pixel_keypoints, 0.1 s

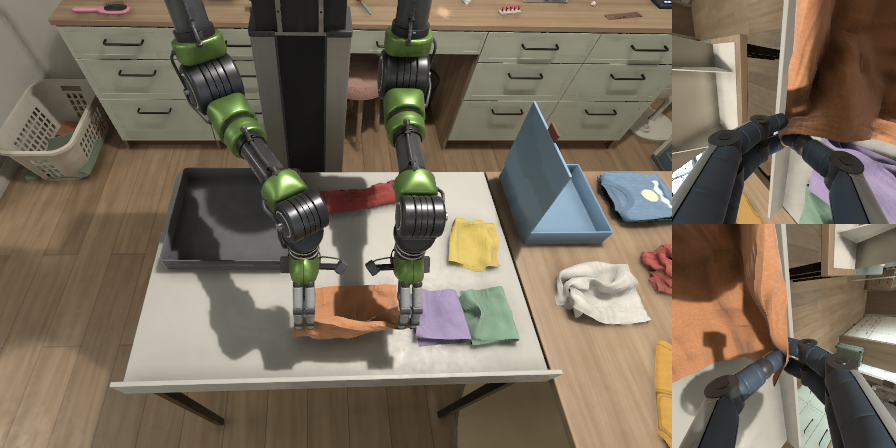R -62 194 765, 0 99 17, 5 17 -99, 0, tips 0 -6 146, 12 4 147, -12 5 148. L 142 195 772, 0 99 17, -5 -17 98, 0, tips 0 5 145, 12 -5 147, -12 -4 147. Base. Camera 868, 3 -55 -83

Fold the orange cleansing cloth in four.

R467541527467627513467631513t500517491i500486494m500486493 L568539532566622518568626518t500485492i500513494m500512493 B500500500
